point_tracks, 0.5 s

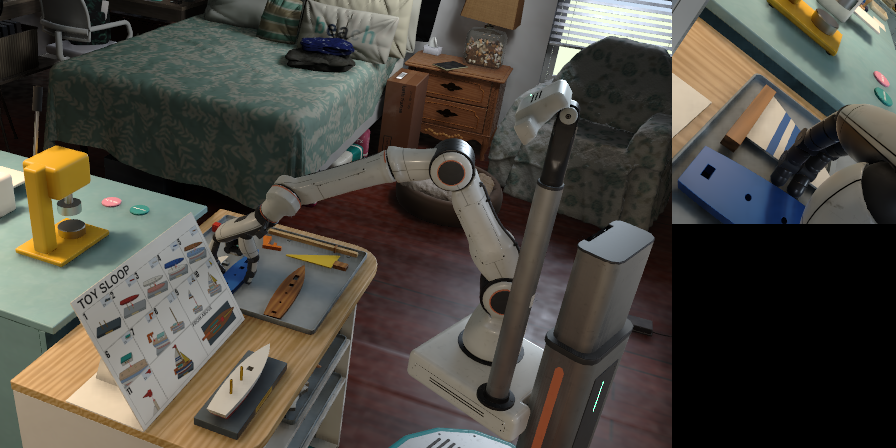R -274 133 1877, -8 87 48, -94 -23 26, 60, tips 21 26 177, 34 107 178, 9 108 178, -14 57 94, -31 56 85. Base. Camera 1070, 9 -87 -48
0: (233.0, 233.8, 1.819)
1: (246.1, 276.5, 1.866)
2: (219.1, 269.0, 1.887)
3: (0.021, 0.026, 0.177)
4: (0.034, 0.107, 0.178)
5: (0.009, 0.108, 0.178)
6: (-0.014, 0.057, 0.094)
7: (-0.031, 0.056, 0.085)
base: (0.000, 0.000, 0.000)

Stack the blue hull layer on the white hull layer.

0: (233.2, 235.1, 1.820)
1: (242.5, 276.8, 1.870)
2: (222.4, 271.1, 1.886)
3: (0.021, 0.031, 0.177)
4: (0.034, 0.102, 0.178)
5: (0.009, 0.103, 0.178)
7: (-0.030, 0.056, 0.085)
